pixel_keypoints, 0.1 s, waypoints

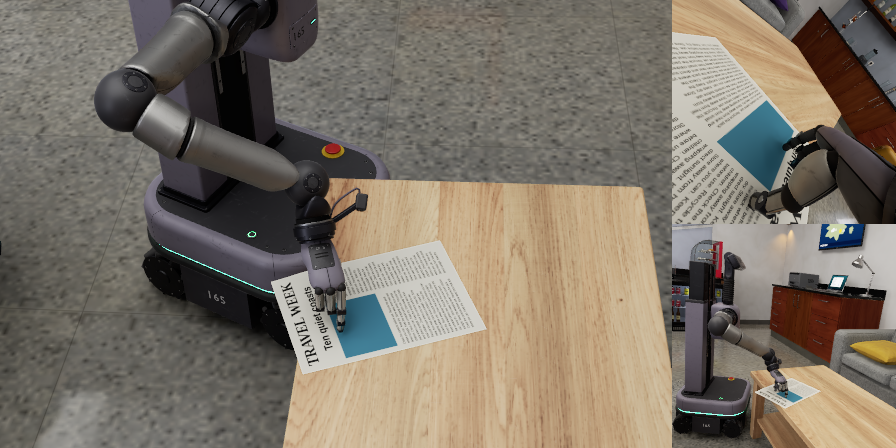R -2 130 1738, 6 76 65, 21 63 -75, 45, tips 15 0 104, 13 79 105, 5 36 63, -8 34 56. Camera 1699, -5 -74 -67

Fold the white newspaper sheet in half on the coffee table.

R493542500493602502502649501t500499500i500500500m500500499
